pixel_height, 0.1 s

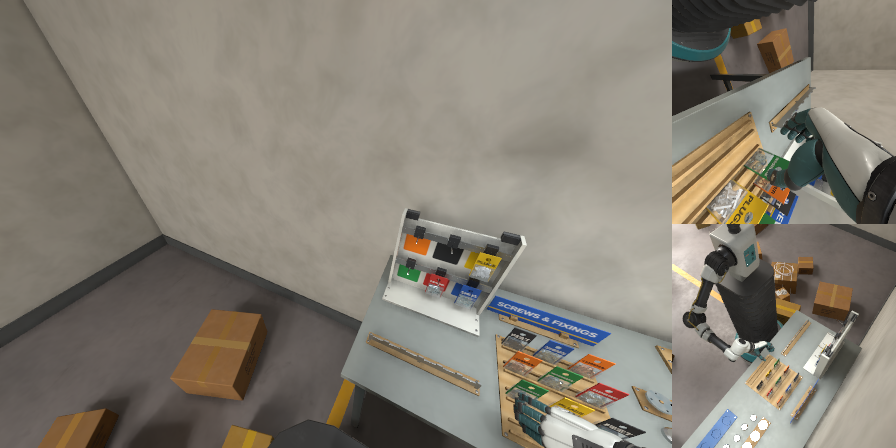R 456 650 142, 29 74 60, -95 18 24, 59, tips 15 10 124, 21 84 125, 4 84 125, -13 85 122, -27 86 109. Base. Camera 751, 0 60 80, 100 0 0

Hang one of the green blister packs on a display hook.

R539415089500500500501t500500500i500500500m500501499r500500500l500500500 B500500500
